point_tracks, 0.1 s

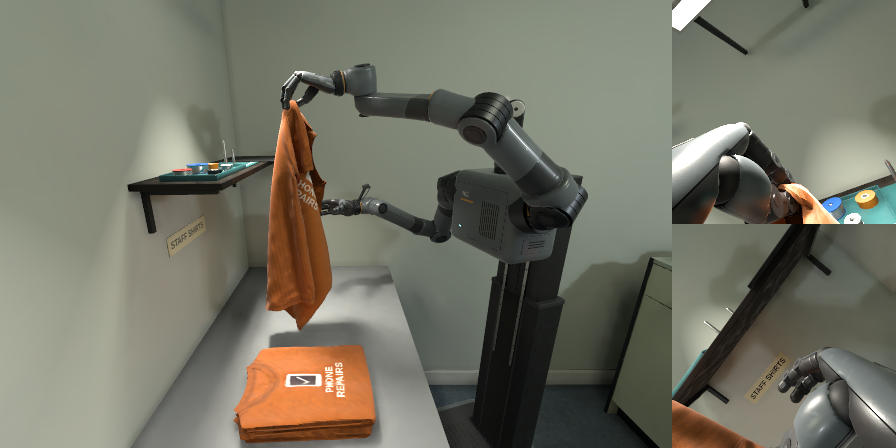R -36 -59 1203, -45 25 -86, -89 -12 43, 62, tips 17 8 124, 27 86 124, 6 86 125, -16 86 121. L -135 -335 880, -69 69 23, 71 57 42, 0, tips 16 -38 124, 24 -52 125, 6 -53 126, -13 -47 121. Base. Camera 722, -2 -96 -29
0: (339.4, 201.8, 1.305)
1: (335.2, 208.9, 1.185)
2: (316.4, 206.7, 1.221)
3: (0.017, 0.008, 0.124)
4: (0.027, 0.086, 0.124)
5: (0.006, 0.086, 0.125)
6: (-0.016, 0.086, 0.121)
10: (316.0, 69.9, 0.852)
11: (289.9, 106.6, 0.884)
12: (284.4, 101.4, 0.875)
13: (0.016, -0.038, 0.124)
14: (0.024, -0.052, 0.125)
15: (0.006, -0.053, 0.126)
16: (-0.013, -0.047, 0.121)
base: (0.000, 0.000, 0.000)

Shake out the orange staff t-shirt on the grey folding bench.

0: (342.1, 203.4, 1.277)
1: (335.8, 210.6, 1.158)
2: (317.3, 207.8, 1.199)
4: (0.027, 0.087, 0.124)
6: (-0.017, 0.086, 0.122)
10: (316.0, 69.8, 0.851)
11: (289.9, 106.5, 0.883)
12: (284.4, 101.3, 0.875)
13: (0.021, -0.069, 0.110)
14: (0.023, -0.033, 0.117)
15: (0.006, -0.043, 0.121)
16: (-0.012, -0.047, 0.121)
